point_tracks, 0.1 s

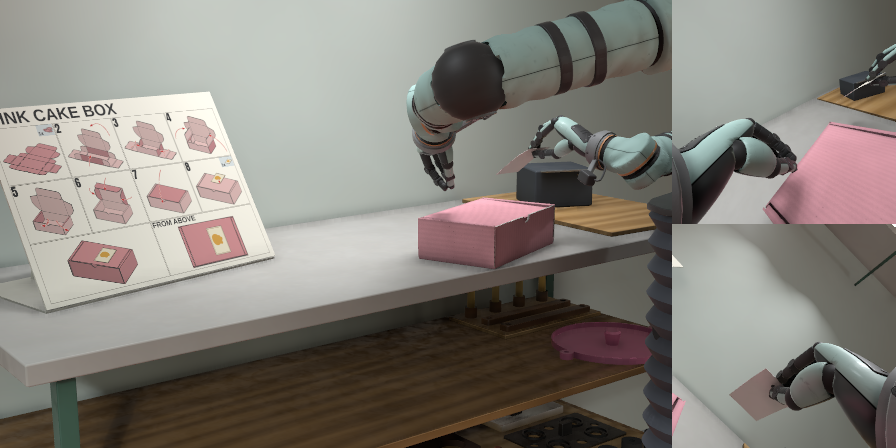R 349 -131 1808, -57 33 75, -31 -93 18, 0, tips 13 33 104, 18 42 105, 4 42 105. L 181 -69 1669, 40 78 49, 44 31 -84, 0, tips 13 -37 105, 18 -45 105, 3 -42 105. Base. Camera 385, -2 -98 -20
0: (586.9, 119.9, 1.718)
1: (537.3, 153.4, 1.807)
2: (533.3, 142.8, 1.810)
3: (0.013, 0.033, 0.104)
4: (0.018, 0.042, 0.105)
5: (0.004, 0.042, 0.105)
10: (421.1, 118.8, 1.610)
11: (451.0, 182.1, 1.660)
12: (444.4, 178.7, 1.677)
13: (0.013, -0.037, 0.105)
14: (0.018, -0.045, 0.105)
15: (0.003, -0.042, 0.105)
base: (0.000, 0.000, 0.000)

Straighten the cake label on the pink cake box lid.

0: (582.0, 123.5, 1.687)
1: (527.3, 158.3, 1.766)
2: (522.8, 147.6, 1.769)
3: (0.013, 0.038, 0.102)
4: (0.017, 0.037, 0.103)
5: (0.003, 0.040, 0.104)
10: (422.7, 118.6, 1.614)
11: (452.3, 182.2, 1.663)
12: (445.8, 178.9, 1.680)
13: (0.013, -0.040, 0.104)
14: (0.017, -0.043, 0.104)
15: (0.003, -0.041, 0.105)
